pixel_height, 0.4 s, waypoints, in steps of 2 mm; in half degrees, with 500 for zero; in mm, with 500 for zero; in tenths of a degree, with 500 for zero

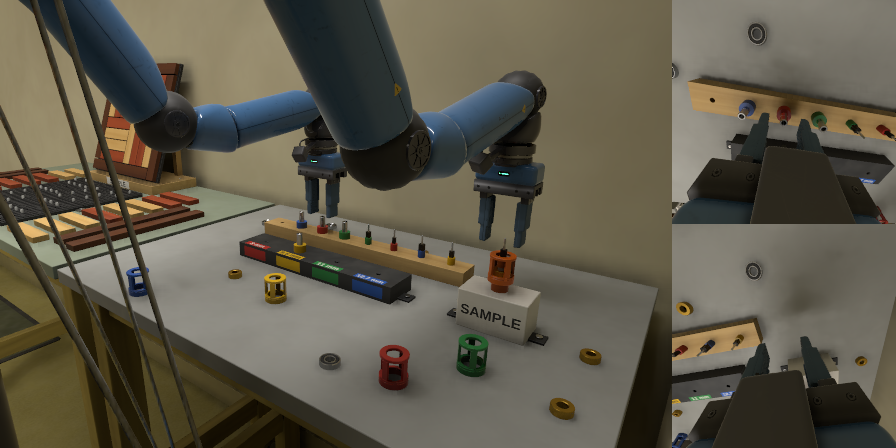R 277 251 743, 0 100 0, 79 0 -62, 46. L -29 273 979, 0 100 0, 79 0 -61, 42. Base. Camera 1203, 0 30 95, 100 0 0

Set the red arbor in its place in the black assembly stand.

R501234476500500500500 L322225447500500500500 B500500500
